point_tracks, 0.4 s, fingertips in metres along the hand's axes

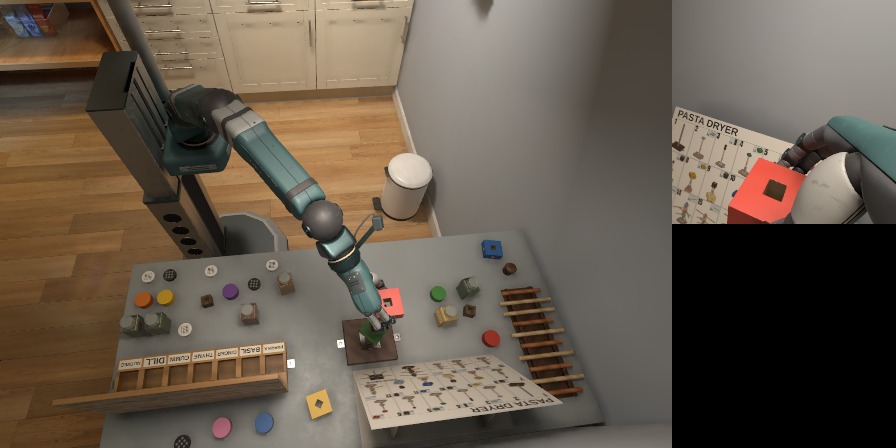R 105 170 757, 51 43 75, 10 83 -54, 51, tips 15 12 124, 21 78 126, 4 78 125. Base. Camera 1115, 3 -51 -86
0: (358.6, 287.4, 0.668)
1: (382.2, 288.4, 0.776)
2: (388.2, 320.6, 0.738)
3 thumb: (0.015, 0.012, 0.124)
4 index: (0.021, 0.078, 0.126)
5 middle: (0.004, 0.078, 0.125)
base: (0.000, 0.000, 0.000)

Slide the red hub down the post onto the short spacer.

0: (340.8, 304.6, 0.663)
1: (368.7, 308.2, 0.765)
2: (371.4, 334.7, 0.734)
3 thumb: (0.016, 0.026, 0.123)
4 index: (0.021, 0.068, 0.124)
5 middle: (0.004, 0.072, 0.124)
